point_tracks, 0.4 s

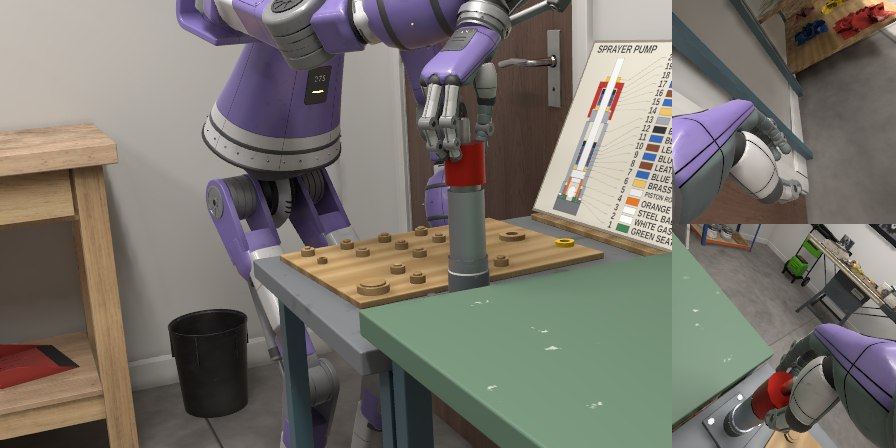R 151 -92 1026, 7 97 21, -74 20 -65, 44, tips 14 16 125, 24 74 125, 6 75 125, -10 43 55. L 318 271 1807, 7 97 22, -61 -13 78, 34, tips 15 -22 124, 21 -72 125, 4 -71 126, -12 -72 122. Base. Camera 1121, -7 -97 -22
0: (459.7, 40.0, 1.000)
1: (481.1, 140.8, 1.047)
2: (446.1, 148.4, 1.006)
3: (0.014, 0.016, 0.125)
4: (0.024, 0.074, 0.125)
5: (0.006, 0.075, 0.125)
6: (-0.010, 0.043, 0.055)
10: (487.8, 299.1, 1.780)
11: (479.9, 351.4, 1.828)
12: (499.6, 358.1, 1.786)
13: (0.015, -0.022, 0.124)
14: (0.021, -0.072, 0.125)
15: (0.004, -0.071, 0.126)
16: (-0.012, -0.072, 0.122)
base: (0.000, 0.000, 0.000)

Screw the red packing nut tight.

0: (458.6, 40.6, 1.000)
1: (458.6, 141.3, 1.060)
2: (467.0, 149.1, 0.994)
3: (0.013, 0.015, 0.125)
4: (0.024, 0.077, 0.125)
5: (0.006, 0.077, 0.125)
10: (487.7, 299.1, 1.780)
11: (479.7, 351.4, 1.828)
12: (499.6, 358.1, 1.785)
13: (0.015, -0.022, 0.125)
14: (0.021, -0.071, 0.125)
15: (0.004, -0.072, 0.126)
16: (-0.012, -0.073, 0.122)
